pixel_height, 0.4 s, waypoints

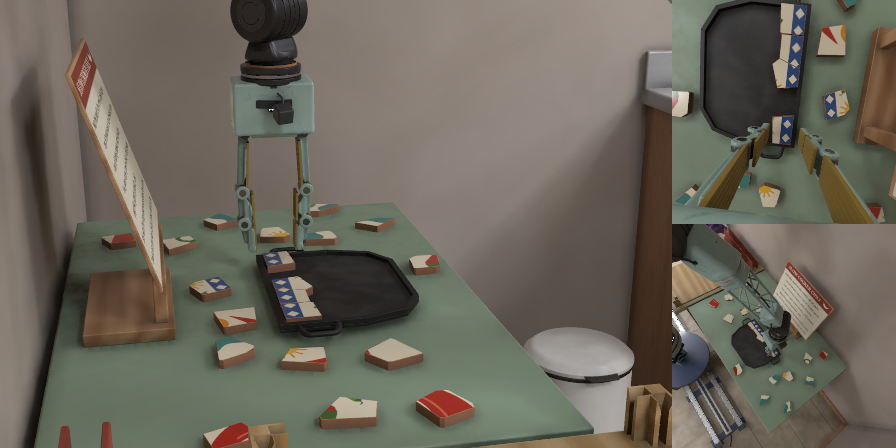R -100 474 1452, -1 100 0, -99 -1 -15, 58. Base. Camera 539, 0 30 95, 100 1 0

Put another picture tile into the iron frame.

R246234075500561499509 B500500500
